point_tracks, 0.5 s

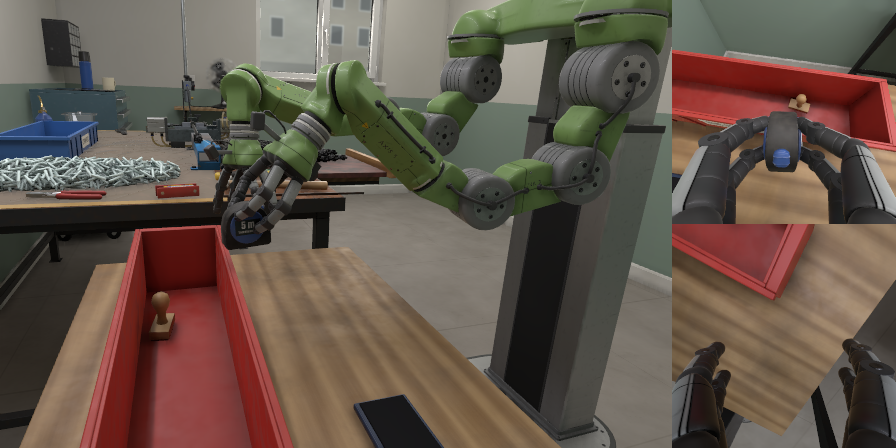R -192 -27 955, -3 99 16, -75 -13 65, 126, tips 18 -74 147, 18 74 147, -18 74 147, -18 -74 147. L -138 -13 702, -60 80 -6, -46 -27 85, 25, tips 18 19 146, 18 -22 146, -18 -22 146, -18 19 146. Camera 1047, 4 -96 -28
0: (243.8, 152.6, 0.935)
1: (266.4, 214.3, 0.907)
2: (223.7, 206.5, 1.003)
3: (0.018, -0.074, 0.147)
4: (0.018, 0.074, 0.147)
5: (-0.018, 0.074, 0.147)
6: (-0.018, -0.074, 0.147)
10: (292.7, 153.3, 0.710)
11: (241.9, 210.8, 0.721)
12: (250.4, 218.2, 0.683)
13: (0.018, 0.019, 0.146)
14: (0.018, -0.022, 0.146)
15: (-0.018, -0.022, 0.146)
16: (-0.018, 0.019, 0.146)

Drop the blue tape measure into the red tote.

0: (243.6, 152.7, 0.935)
1: (266.3, 214.5, 0.907)
2: (223.6, 206.7, 1.002)
10: (223.7, 152.6, 0.619)
11: (176.5, 225.2, 0.630)
12: (180.6, 231.4, 0.605)
13: (0.018, -0.010, 0.131)
14: (0.018, 0.020, 0.123)
15: (-0.018, 0.020, 0.122)
16: (-0.018, -0.022, 0.121)
